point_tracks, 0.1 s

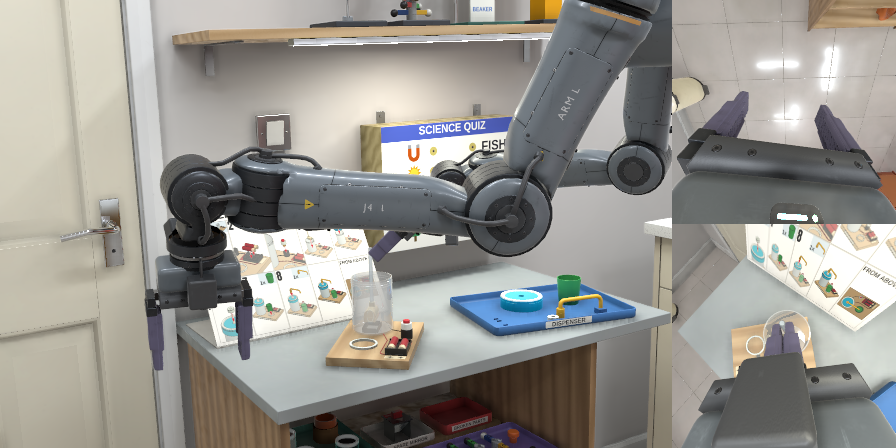R 85 59 1663, -66 69 30, 23 -20 95, 6. L -165 156 997, -2 94 34, 96 -8 27, 94. Base. Camera 570, -4 -98 -20
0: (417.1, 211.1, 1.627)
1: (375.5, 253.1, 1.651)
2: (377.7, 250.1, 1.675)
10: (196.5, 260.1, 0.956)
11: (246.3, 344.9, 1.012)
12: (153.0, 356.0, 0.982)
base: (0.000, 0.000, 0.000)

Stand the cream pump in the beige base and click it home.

0: (417.2, 217.5, 1.629)
1: (375.8, 259.0, 1.656)
2: (377.6, 256.6, 1.675)
10: (196.5, 260.0, 0.956)
11: (246.3, 344.8, 1.012)
12: (153.0, 355.8, 0.982)
